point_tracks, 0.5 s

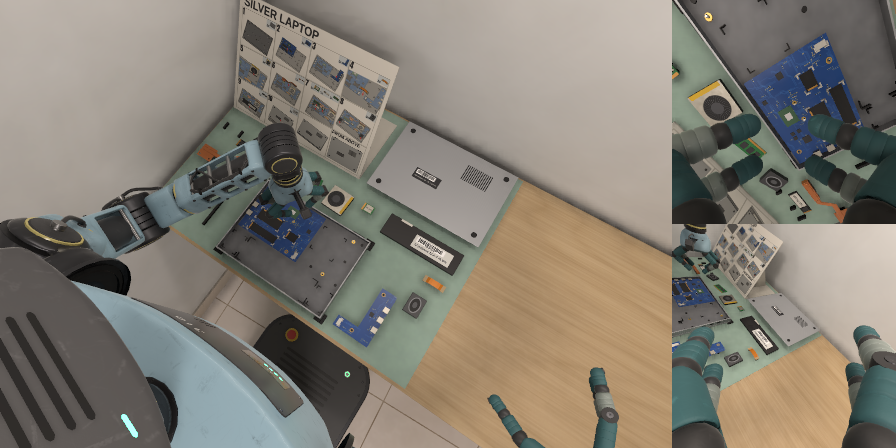R 284 231 523, -13 -75 65, 90 -37 -24, 112, tips 19 -66 131, 19 66 131, -19 66 131, -19 -66 131. L -88 -42 866, 3 39 92, -90 40 -14, 31, tips 19 24 109, 19 -24 109, -19 -24 109, -19 24 109. Base. Camera 916, -5 -33 -94
0: (597.2, 503.0, 0.445)
1: (497.4, 406.9, 0.539)
2: (598.2, 381.2, 0.507)
3: (0.019, -0.066, 0.131)
4: (0.019, 0.066, 0.131)
5: (-0.019, 0.066, 0.131)
6: (-0.019, -0.066, 0.131)
10: (287.8, 177.7, 0.755)
11: (284.9, 208.9, 0.862)
12: (306.1, 199.7, 0.870)
13: (0.019, 0.024, 0.109)
14: (0.019, -0.024, 0.109)
15: (-0.019, -0.024, 0.109)
16: (-0.019, 0.024, 0.109)
base: (0.000, 0.000, 0.000)

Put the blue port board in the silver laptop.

0: (596.9, 502.7, 0.445)
1: (497.2, 406.7, 0.539)
2: (598.0, 380.9, 0.507)
10: (319.2, 157.4, 0.769)
11: (308.8, 187.8, 0.877)
12: (330.5, 193.6, 0.871)
14: (0.019, -0.023, 0.109)
15: (-0.019, -0.025, 0.109)
16: (-0.019, 0.025, 0.109)
